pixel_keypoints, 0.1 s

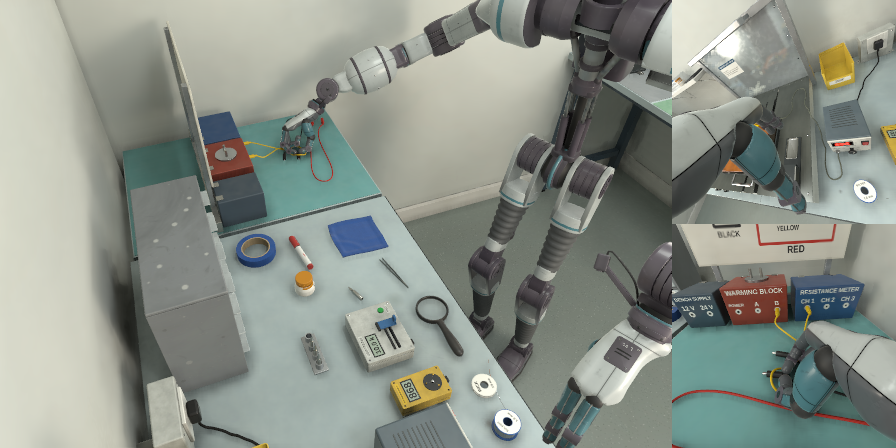R -138 -249 1847, 3 98 17, -100 4 -2, 0, tips 25 45 133, 27 69 136, 9 55 86. L 379 284 805, 2 72 69, 70 -50 51, 119, tips 21 13 152, 30 -130 154, 6 -130 154. Base. Camera 1088, -2 -73 -69

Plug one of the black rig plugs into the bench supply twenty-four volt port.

R459346500464396500458397500t501510495i502490494m500500496 L765708500i500500500m500500500 B500500500
